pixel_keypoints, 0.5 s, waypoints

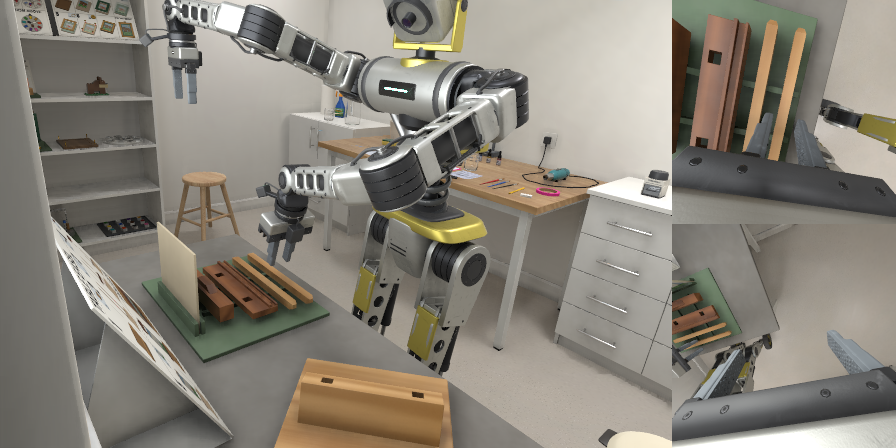R -394 -334 1203, -5 93 35, -54 -32 77, 110. L -129 76 1048, -24 80 55, 78 -18 60, 30. Base. Camera 525, 5 -93 -35

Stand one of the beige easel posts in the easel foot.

R347236500 L452495505451554506432561506 B500500500
